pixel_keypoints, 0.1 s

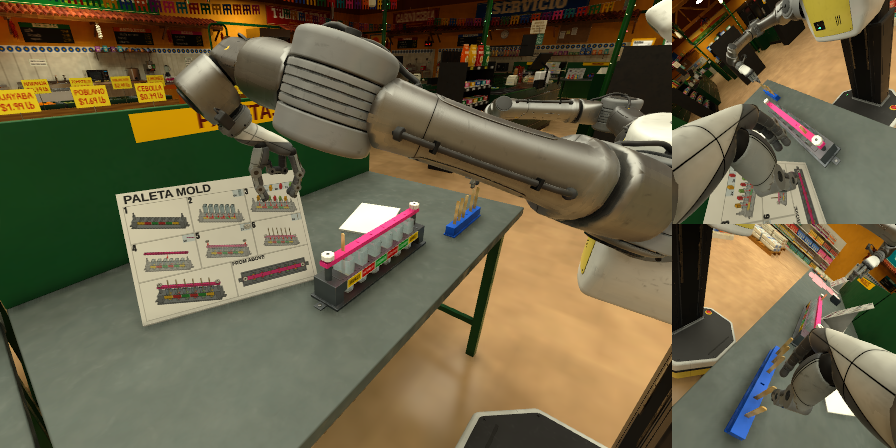R 482 -143 1147, 1 90 44, -66 34 -67, 11, tips 15 31 134, 17 70 135, 7 47 80, -11 43 71. L -119 -66 684, 1 90 44, -85 23 -46, 41, tips 14 -22 134, 25 -79 136, 7 -80 135, -11 -43 71. Base. Camera 1328, -1 -90 -44

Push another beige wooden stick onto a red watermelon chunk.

R642387502638437499635440505t501504500i500496500m500500500r500500499 L437363500429455502455447498t500500500i500499500m500500500r500500500 B500500500
